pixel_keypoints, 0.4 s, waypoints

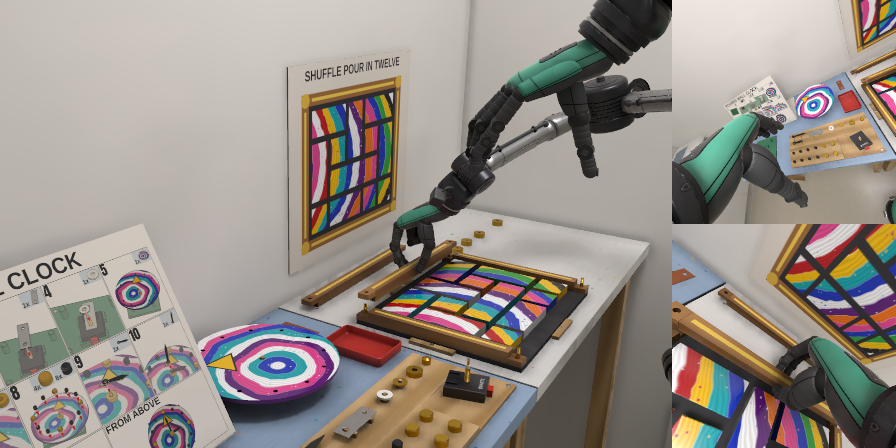R 146 78 1411, -1 95 32, -83 -18 52, 17, tips 15 31 124, 24 63 125, 7 63 125, -10 42 56, -22 41 51. L 215 -67 801, -1 95 32, 96 10 -26, 96, tips 15 12 123, 21 -106 124, 4 -106 125, -13 -107 122, -28 -104 102. Base. Camera 574, 1 -95 -32

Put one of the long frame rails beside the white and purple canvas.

R577473497579564503569560497t502518493i499490497m499490496r500500500l500500500 L706239500
